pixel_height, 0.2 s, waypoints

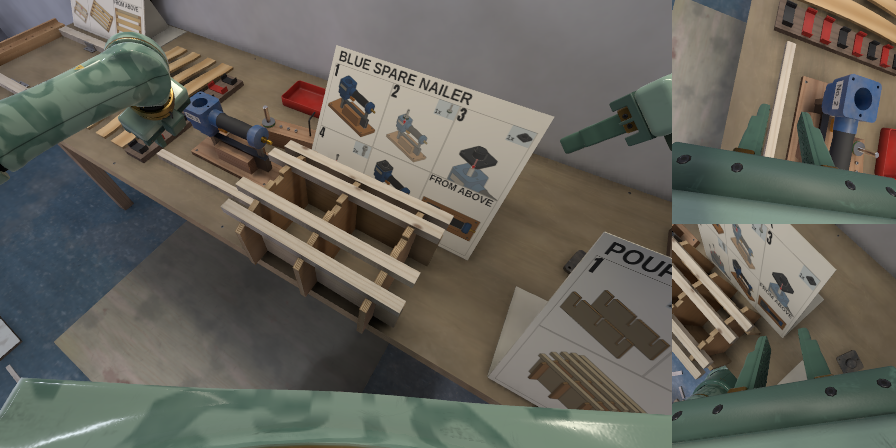R 305 273 304, -21 88 43, 90 0 43, 33. L -342 423 497, -32 86 39, 52 -19 83, 33. Base. Head 3 57. Camera 603, -1 84 55, 100 2 0

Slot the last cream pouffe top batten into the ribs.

R586136330 L152128171501500498500 B500500500
